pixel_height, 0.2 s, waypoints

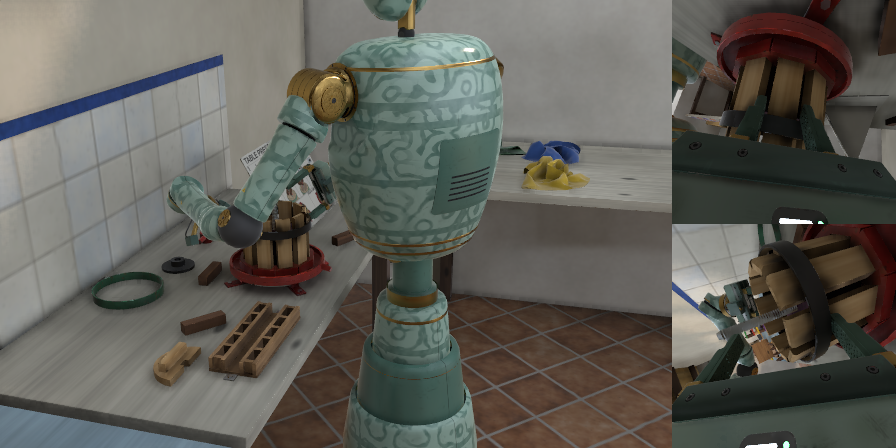R -115 632 1847, -72 42 -55, 34 91 25, 110. L -255 686 1741, 57 70 43, -61 0 80, 44. Base. Camera 821, -1 35 94, 100 2 0

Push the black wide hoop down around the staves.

R297203185501500499500 L242237131500500500500 B500500500
